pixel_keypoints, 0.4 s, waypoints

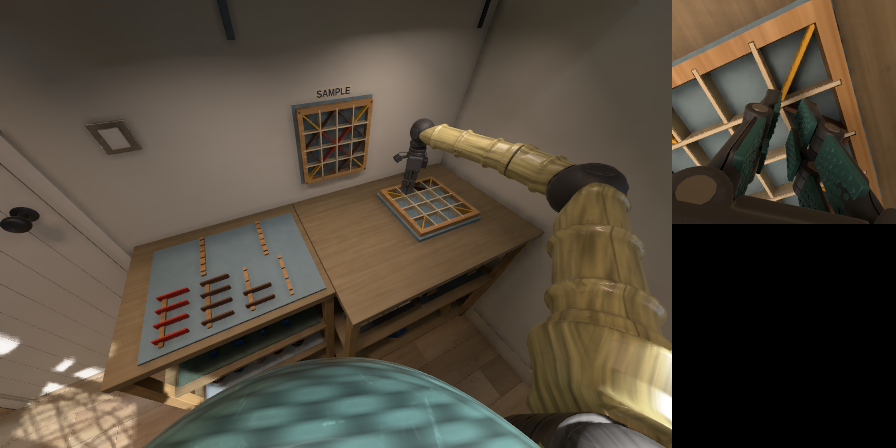R 313 -172 975, -1 71 70, 28 -67 69, 17. Base. Camera 1460, 0 -71 -70

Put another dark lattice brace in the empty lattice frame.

R552421421547464426547456429 B500500500
